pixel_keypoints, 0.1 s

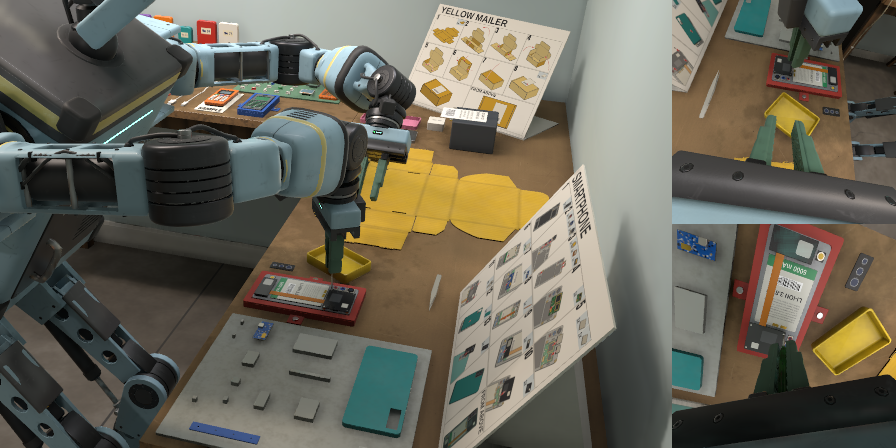R -4 63 1150, -3 88 48, -29 -46 84, 8. L 53 -57 1261, -24 93 -27, -95 -18 24, 20. Base. Camera 676, 4 -88 -48

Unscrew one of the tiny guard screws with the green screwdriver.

R499459502501561507492554497 L544361500 B500500500
